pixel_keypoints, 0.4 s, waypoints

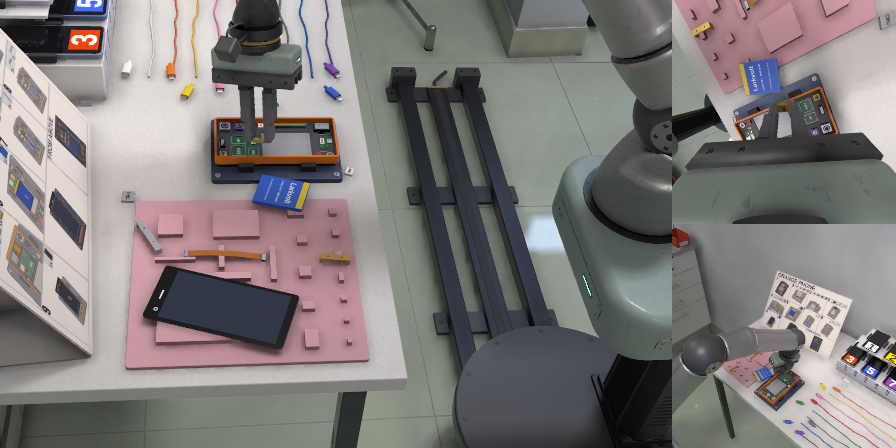R -104 -126 1293, 0 87 49, -97 -12 21, 16. Camera 918, 8 -69 -72

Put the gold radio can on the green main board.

R403225522413351523394343525
